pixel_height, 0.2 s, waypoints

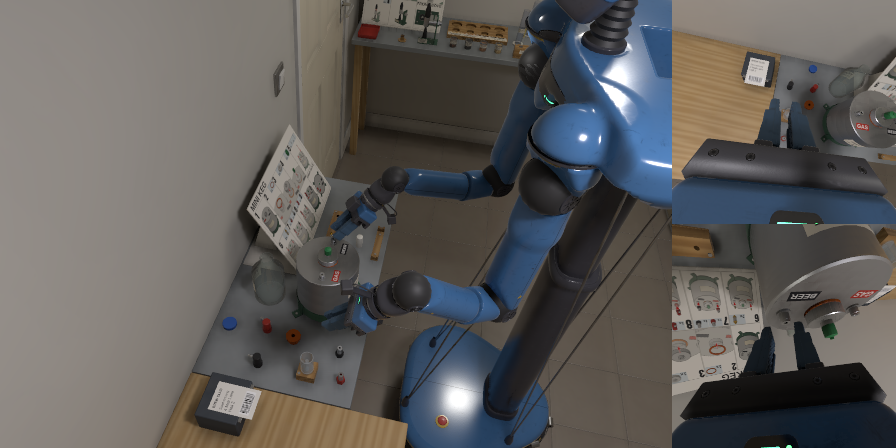R 29 1124 1027, -68 71 -20, 18 -11 -98, 28. L 11 993 642, -69 71 15, 21 0 98, 15. Base. Camera 1355, 2 73 68, 100 -2 0

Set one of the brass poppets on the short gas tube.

R337225231473531492504 L330319363500501500500 B500500500
